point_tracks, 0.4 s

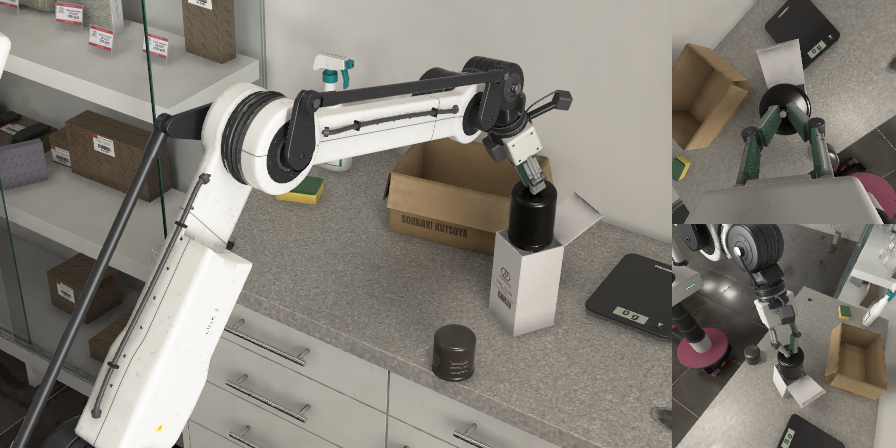R 330 -70 1857, 38 58 72, 41 59 -69, 10. Camera 1247, 0 -84 -54
0: (513.2, 136.1, 1.770)
1: (527.6, 176.4, 1.867)
2: (537.1, 186.6, 1.847)

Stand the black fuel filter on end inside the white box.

0: (512.0, 139.2, 1.769)
1: (527.7, 181.5, 1.863)
2: (534.2, 188.4, 1.848)
